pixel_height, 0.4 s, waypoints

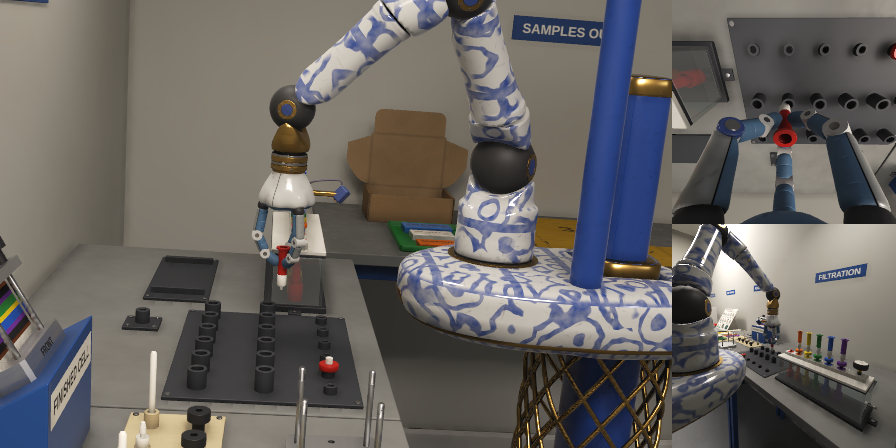R -59 384 1483, 0 100 1, -45 1 -89, 8, tips 0 -11 144, 11 7 144, -11 7 145. Base. Camera 512, 2 21 98, 100 -7 0

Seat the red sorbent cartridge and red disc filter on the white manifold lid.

R306276126500500500532t500532475i462478461m538477461 B500500500
